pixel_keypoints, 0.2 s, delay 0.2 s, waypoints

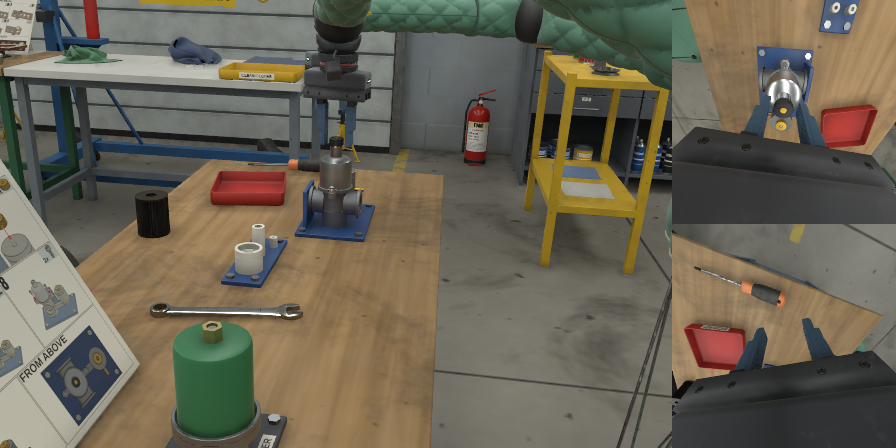R -12 -273 1552, -2 93 36, 92 -12 37, 50. L 0 -154 1214, -2 93 36, -95 -14 29, 37. Camera 467, 2 -93 -36

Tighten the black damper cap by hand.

R495243500 L501271499494371495505373503
